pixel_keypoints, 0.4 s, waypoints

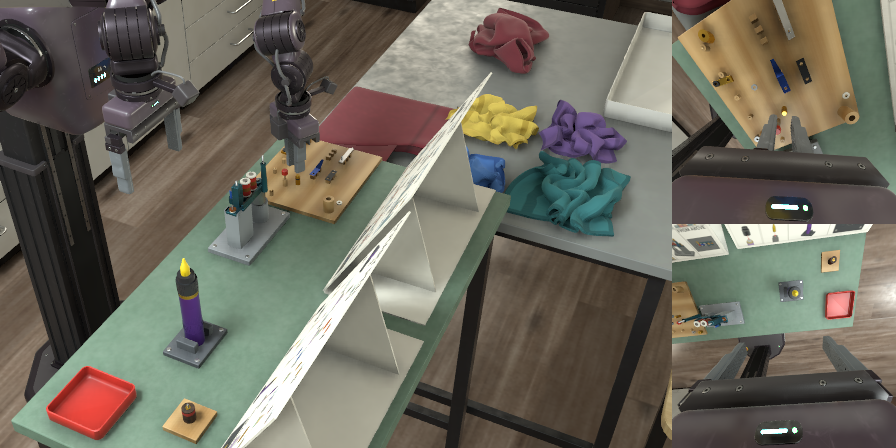R -272 -90 1243, 0 77 63, -44 57 -69, 110. L -81 -123 1701, 0 77 64, 56 53 -64, 19. Base. Camera 1047, 0 -77 -63

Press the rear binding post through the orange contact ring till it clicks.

R305301500 L457353513 B500500500
